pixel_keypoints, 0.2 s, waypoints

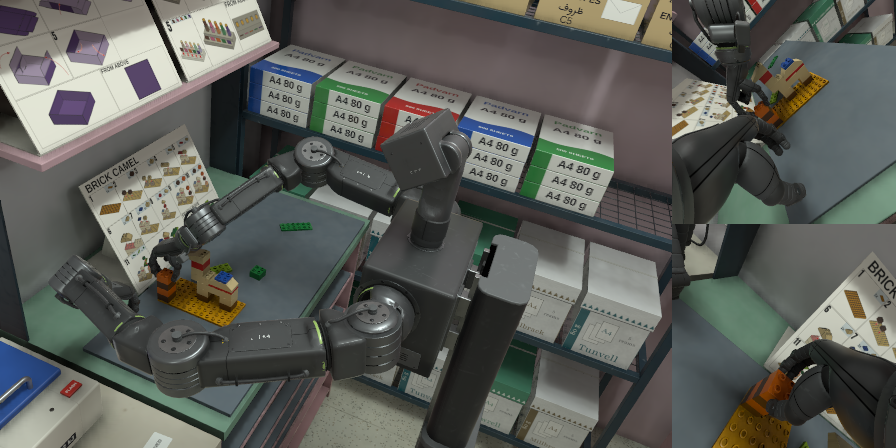R -405 121 1400, -14 82 55, -92 -32 24, 28, tips 12 20 104, 20 60 105, 5 60 104, -8 36 47, -18 35 43. L -453 203 1242, -15 82 55, -37 47 -80, 44, tips 12 -11 104, 20 -67 105, 5 -67 105, -8 -34 55, -18 -32 49. Base. Camera 1024, 14 -82 -56

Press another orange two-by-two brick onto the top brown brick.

R330512500340578499321567501t500499500i500502500m500502500r500500500l500500500 L283576500276656498297627502t500500500i500500500m500500500r500500500l500500500 B500500500
